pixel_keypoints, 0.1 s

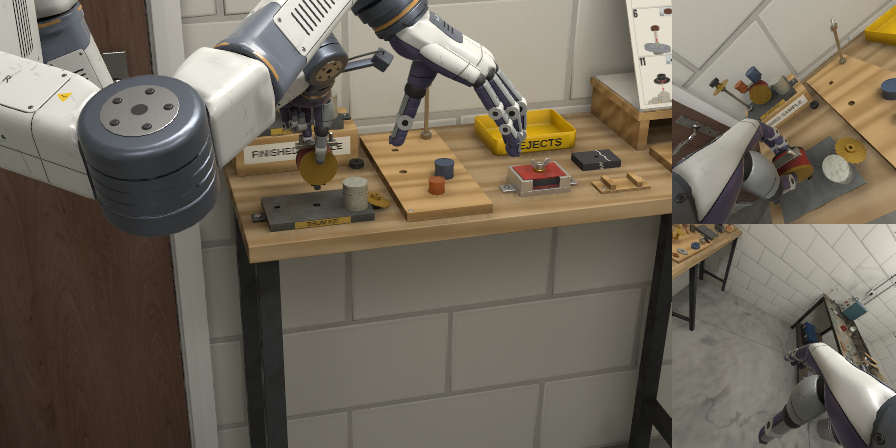R 123 -91 1075, 2 89 46, 100 3 -9, 96, tips 15 -12 123, 21 106 124, 4 106 125, -13 107 122, -28 104 102. L -30 -118 1642, 2 89 46, 21 44 -87, 28, tips 15 -25 124, 23 -68 125, 6 -68 125, -10 -42 56, -22 -42 51. Base. Camera 757, -2 -89 -46

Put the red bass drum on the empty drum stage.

R621201501t500500500 L477297501481409505476397497t503465487i498518494m499516494r500500500l501501501 B500500500
